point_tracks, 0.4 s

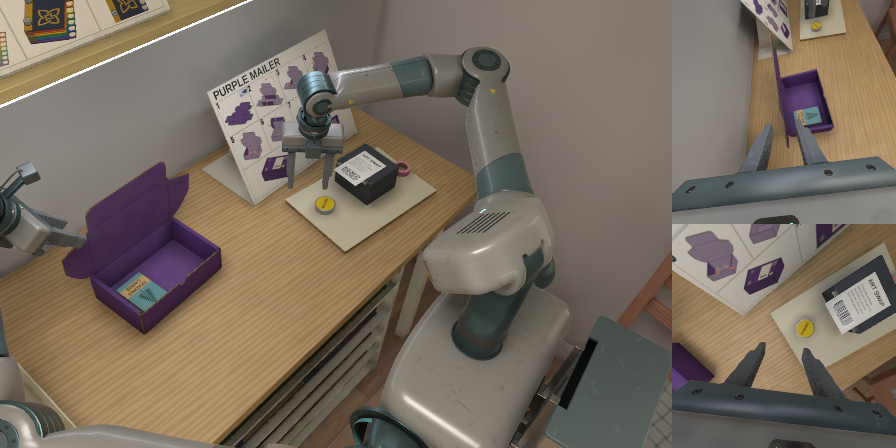R -64 -96 1399, -11 61 78, 99 2 12, 67. L -481 16 1091, 18 17 97, 79 57 -24, 40. Base. Camera 1097, 10 -68 -73
0: (311.0, 143.8, 1.305)
1: (288.0, 180.6, 1.393)
2: (325.9, 181.7, 1.404)
10: (22.1, 220.5, 0.975)
11: (78.6, 241.8, 1.084)
12: (55.9, 222.6, 1.098)
base: (0.000, 0.000, 0.000)

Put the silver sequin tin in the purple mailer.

0: (334.2, 141.5, 1.354)
1: (311.6, 175.2, 1.448)
2: (348.0, 179.9, 1.449)
10: (22.2, 220.4, 0.975)
11: (78.7, 241.7, 1.084)
12: (56.0, 222.6, 1.099)
